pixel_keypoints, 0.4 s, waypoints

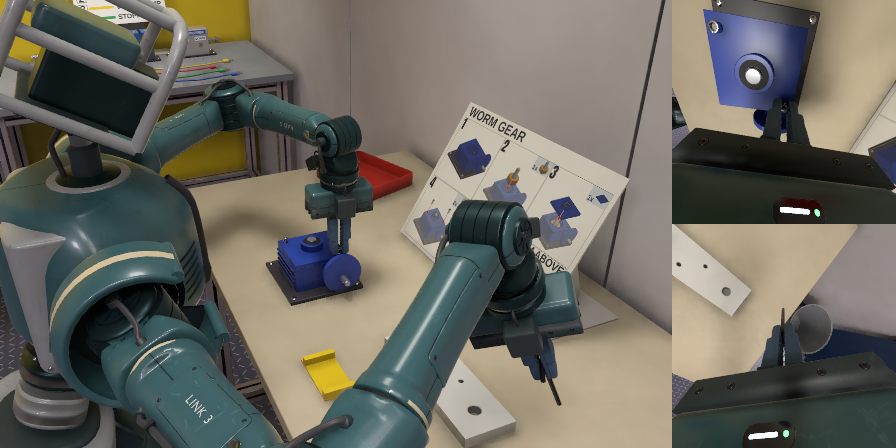R 229 157 729, 42 71 57, 90 -22 -38, 4. L 6 39 1187, 1 88 47, 95 -15 27, 9. Base. Camera 666, -2 -88 -47

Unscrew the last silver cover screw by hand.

R676604501695711499713707502 L502441501515529499491532502 B500500500
